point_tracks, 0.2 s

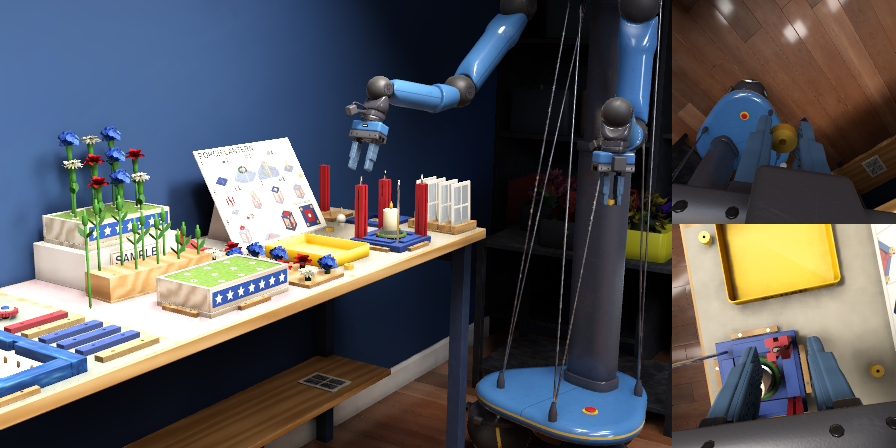R 68 -163 2524, -24 96 -13, -81 -13 57, 42. L 701 -61 2326, -3 99 15, -99 -2 -10, 24. Base. Camera 1425, 0 -98 -21
0: (369.9, 123.4, 2.539)
1: (368.9, 165.4, 2.506)
2: (350.4, 163.3, 2.542)
10: (613.0, 152.0, 2.308)
11: (601.1, 198.8, 2.324)
12: (617.6, 199.1, 2.328)
base: (0.000, 0.000, 0.000)

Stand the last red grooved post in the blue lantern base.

0: (364.2, 118.5, 2.585)
1: (363.9, 160.0, 2.554)
2: (345.7, 158.1, 2.590)
10: (613.0, 151.9, 2.308)
11: (605.5, 198.8, 2.325)
12: (613.2, 198.9, 2.327)
